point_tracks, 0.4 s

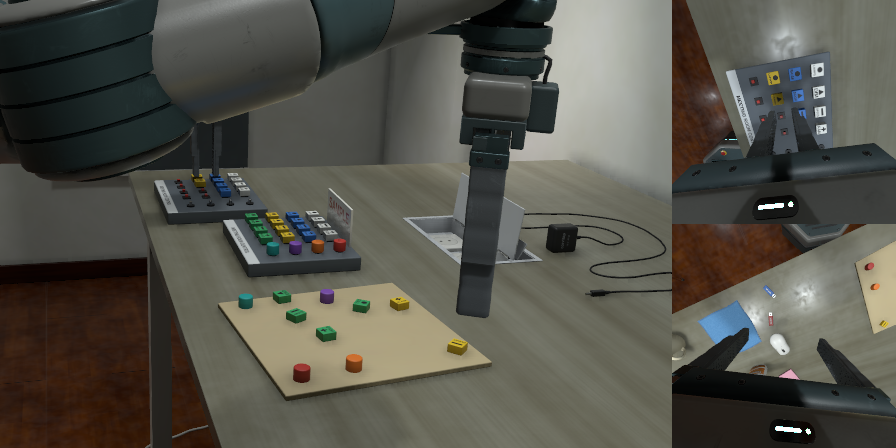R 120 38 719, -5 95 31, 21 -29 93, 128. L -275 -114 1813, -5 95 31, 96 -4 28, 29. Base. Camera 534, 5 -95 -31
0: (493.9, 127.1, 0.683)
1: (472.5, 301.3, 0.650)
2: (482.9, 240.8, 0.788)
10: (204.9, 112.7, 1.776)
11: (216.3, 168.6, 1.820)
12: (193.0, 169.2, 1.806)
base: (0.000, 0.000, 0.000)

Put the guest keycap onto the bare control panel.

0: (494.4, 128.1, 0.682)
1: (472.9, 302.5, 0.650)
2: (483.3, 241.6, 0.788)
10: (232.8, 115.0, 1.671)
11: (245.6, 174.7, 1.713)
12: (218.3, 174.4, 1.705)
